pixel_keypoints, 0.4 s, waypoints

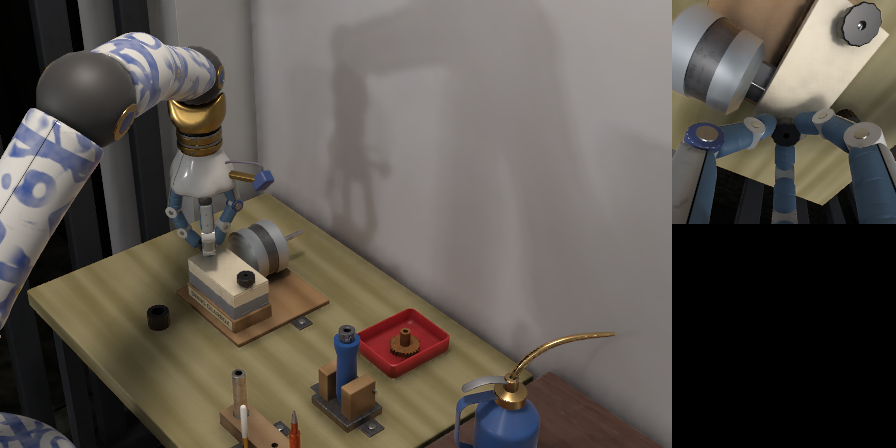R -179 23 1535, 0 84 55, -77 35 -54, 18, tips 0 -16 146, 16 9 146, -14 9 146. Base. Camera 950, 0 -84 -55

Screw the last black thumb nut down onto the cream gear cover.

R366414501386520500357532502t500498500i501501500m499501500 B500500500
